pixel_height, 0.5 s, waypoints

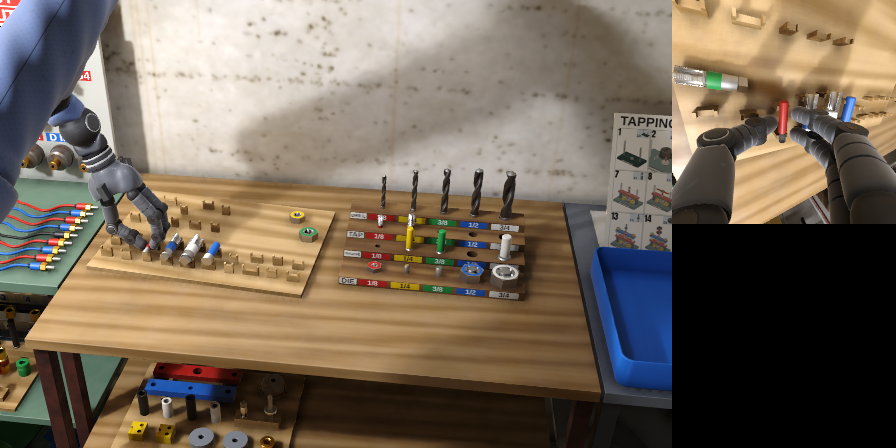R -378 918 1416, 41 91 -9, 89 -42 -20, 17, tips 0 -20 177, 15 19 178, -15 19 178. Base. Camera 967, 0 53 85, 100 -1 0

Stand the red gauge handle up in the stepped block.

R148240043500500500501t500500500i500500500m500500500
